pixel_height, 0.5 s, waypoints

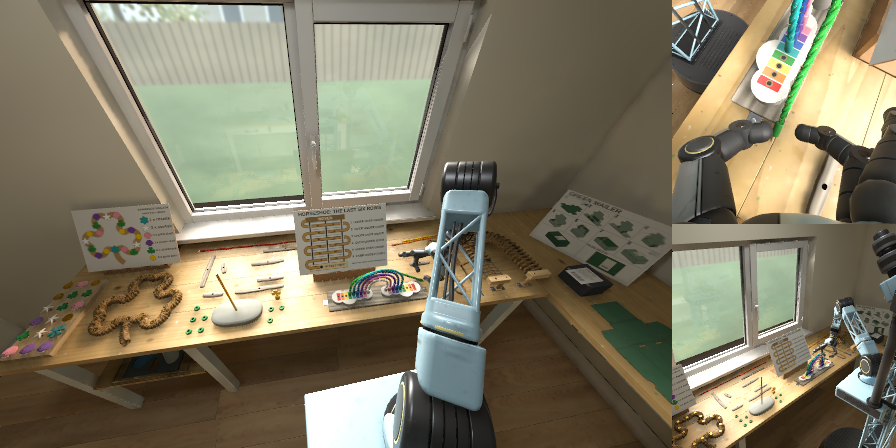R 397 857 645, -51 82 -26, -53 -6 85, 27, tips 0 -26 158, 30 125 157, 0 24 160, -30 125 157. Base. Camera 905, 0 65 76, 100 0 0

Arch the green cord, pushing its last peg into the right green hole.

R416278027501499499501t500500500i500500501m500500500r500500500
